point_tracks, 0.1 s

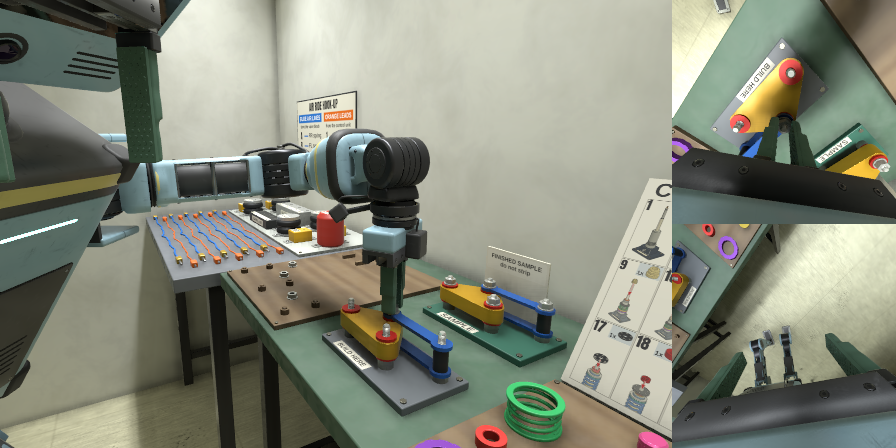R -139 -42 222, 1 98 22, -10 22 -97, 110. L 85 117 606, 1 98 22, 52 -19 83, 16. Base. Camera 317, -1 -98 -22
0: (47.1, -104.0, 0.196)
1: (147.4, 143.9, 0.285)
2: (-33.6, 153.2, 0.159)
10: (393.3, 223.2, 0.580)
11: (396.2, 296.9, 0.621)
12: (386.5, 305.4, 0.591)
base: (0.000, 0.000, 0.000)

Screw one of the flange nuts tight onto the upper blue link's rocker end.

10: (393.2, 223.1, 0.580)
11: (397.0, 298.1, 0.617)
12: (385.6, 304.1, 0.596)
